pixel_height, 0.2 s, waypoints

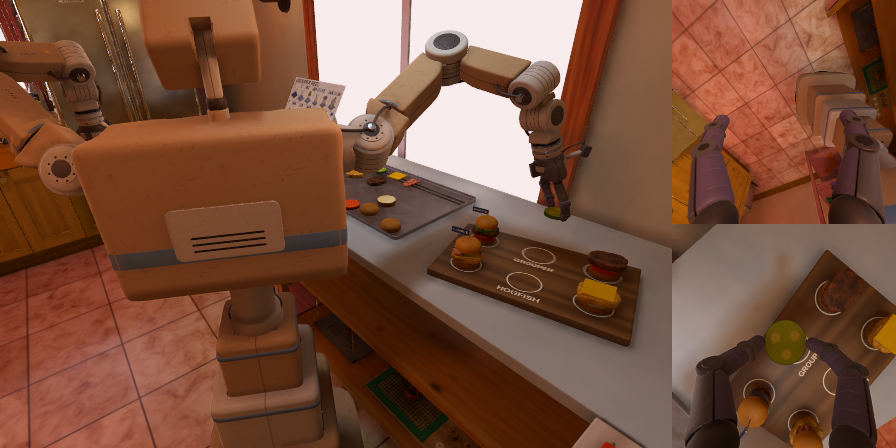R 501 434 806, 33 94 -2, -6 1 -100, 47, tips 0 -30 145, 0 34 146. L -632 362 967, 0 100 0, 99 0 13, 126, tips 0 75 146, 0 -74 147. Base. Camera 572, -3 49 87, 100 5 0

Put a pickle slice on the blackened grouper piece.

R599229122499503499486t500502500i500496499 L110177210500500500500
